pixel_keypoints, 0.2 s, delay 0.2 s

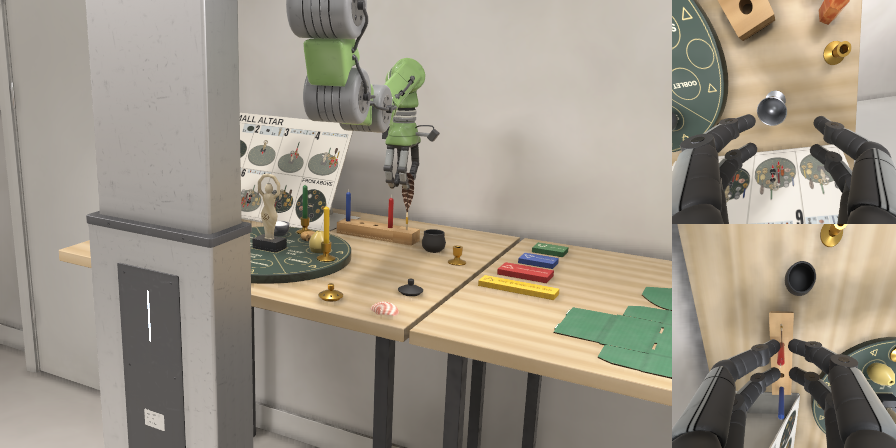R 160 -102 1929, -1 97 26, -46 22 -86, 8, tips 18 -11 147, 18 13 147, -18 13 147, -18 -12 147. L -340 -121 2042, -2 96 26, -77 -18 62, 64, tips 18 40 147, 18 -40 147, -18 -40 146, -18 40 146. Base. Camera 563, 1 -96 -27

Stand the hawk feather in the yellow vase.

R566374502565445501562447504t500505500i500492500m500492500r500508500 L368360500t500499500i500499500m500500500r500500500 B500500500
